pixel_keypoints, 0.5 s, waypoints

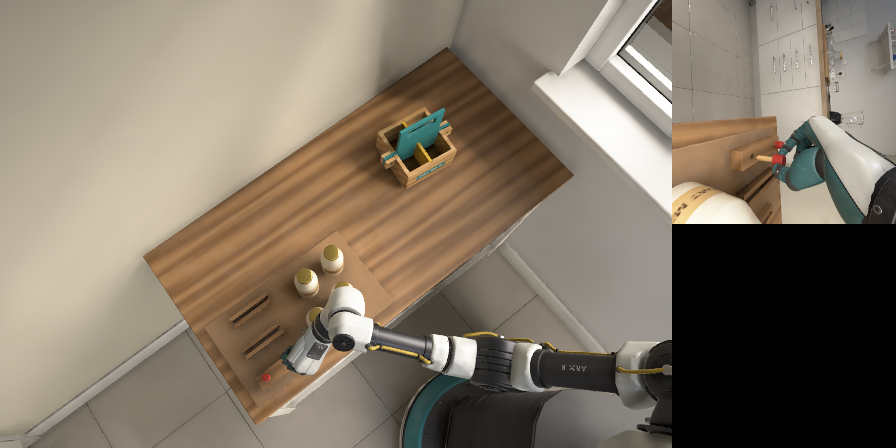R -97 300 1238, -54 13 83, -23 93 -30, 4, tips 15 33 124, 16 60 125, 6 44 68, -10 40 61, -20 38 57. Base. Camera 2170, -2 -31 -95

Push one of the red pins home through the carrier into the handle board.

R508681472486678480483687479t502516495i503485495m500500501r500500500l501500500 B500500500
